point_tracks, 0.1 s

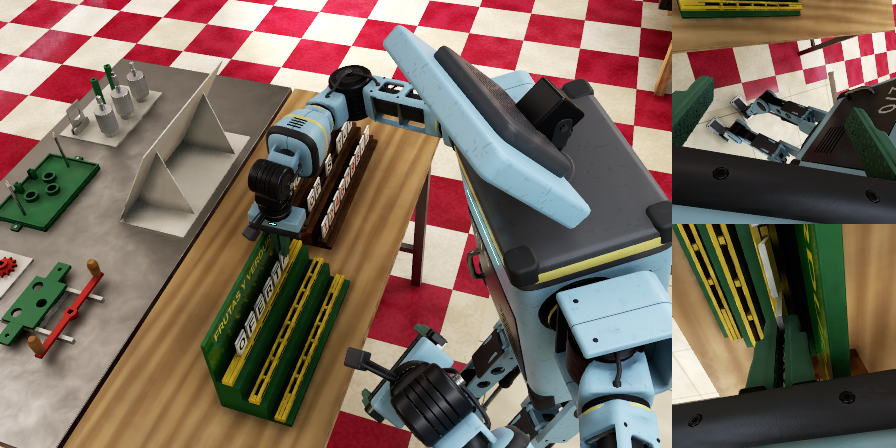R -117 55 1438, 4 68 73, -95 -21 25, 4. L 86 202 955, -10 -1 99, 63 -77 6, 110. Base. Camera 1253, -4 -68 -73
0: (275.3, 209.9, 1.350)
1: (286.4, 249.3, 1.435)
2: (276.3, 246.9, 1.441)
10: (413.2, 383.9, 0.836)
11: (423.0, 327.8, 0.959)
12: (366.4, 398.3, 0.952)
base: (0.000, 0.000, 0.000)

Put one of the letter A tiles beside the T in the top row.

0: (276.0, 211.7, 1.355)
1: (286.2, 250.7, 1.441)
2: (277.7, 248.7, 1.446)
10: (413.3, 383.8, 0.836)
11: (423.1, 327.7, 0.959)
12: (366.5, 398.2, 0.952)
